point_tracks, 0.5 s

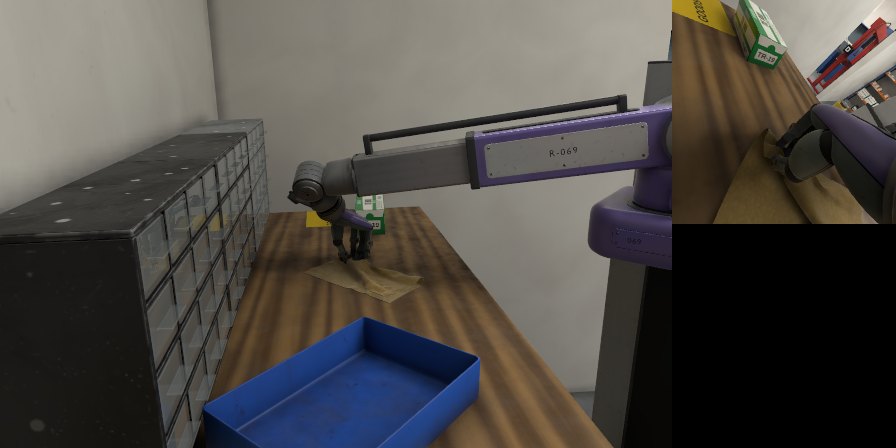R 34 75 1202, 5 95 31, 77 -23 60, 5, tips 16 37 122, 21 60 122, 4 55 123, -13 57 120, -28 59 108. Camera 423, -3 -96 -28
0: (347.4, 205.3, 1.165)
1: (345.4, 256.8, 1.194)
2: (353.7, 253.8, 1.209)
3: (0.016, 0.037, 0.122)
4: (0.021, 0.060, 0.122)
5: (0.004, 0.055, 0.123)
6: (-0.013, 0.057, 0.120)
7: (-0.028, 0.059, 0.108)

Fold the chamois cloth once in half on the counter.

0: (348.3, 204.8, 1.167)
1: (346.5, 256.1, 1.197)
2: (353.0, 253.9, 1.209)
3: (0.015, 0.045, 0.123)
4: (0.021, 0.059, 0.122)
5: (0.004, 0.048, 0.123)
6: (-0.013, 0.048, 0.120)
7: (-0.028, 0.053, 0.107)
